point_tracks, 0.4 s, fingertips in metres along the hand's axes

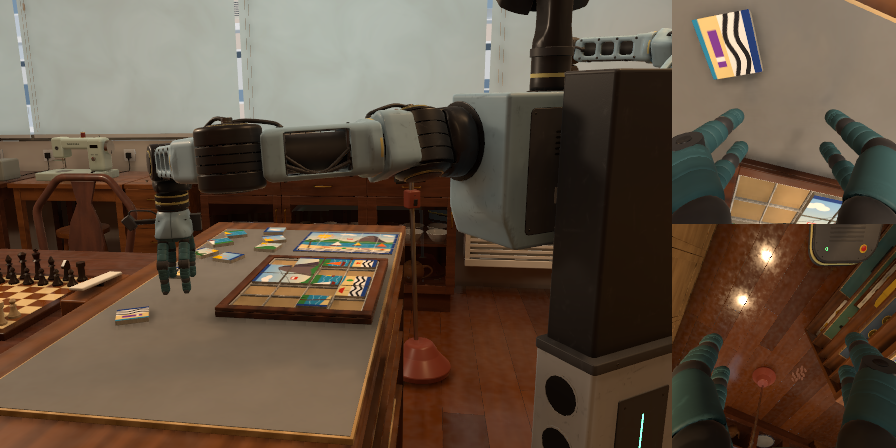R 560 -203 1428, 2 98 22, -90 11 -42, 112, tips 19 -66 131, 19 66 131, -19 66 131, -19 -66 131. L -296 102 1079, 3 97 23, -14 -22 97, 75, tips 19 46 131, 19 -45 131, -19 -46 131, -19 46 131. Base. Camera 397, -2 -97 -22
0: (562.4, 92.4, 1.402)
1: (578.2, 140.4, 1.455)
2: (539.1, 143.1, 1.401)
3 thumb: (0.019, -0.066, 0.131)
4 index: (0.019, 0.066, 0.131)
5 middle: (-0.019, 0.066, 0.131)
6 ring: (-0.019, -0.066, 0.131)
10: (172.6, 215.1, 1.052)
11: (181.4, 269.6, 1.125)
12: (174.9, 285.5, 1.033)
13 thumb: (0.019, 0.046, 0.131)
14 index: (0.019, -0.045, 0.131)
15 middle: (-0.019, -0.046, 0.131)
16 ring: (-0.019, 0.046, 0.131)
base: (0.000, 0.000, 0.000)

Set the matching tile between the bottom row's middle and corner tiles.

0: (562.3, 92.4, 1.401)
1: (578.0, 140.3, 1.455)
2: (539.0, 143.0, 1.401)
10: (122.7, 227.3, 0.993)
11: (131.3, 284.2, 1.065)
12: (127.7, 301.9, 0.975)
14 index: (0.019, -0.046, 0.131)
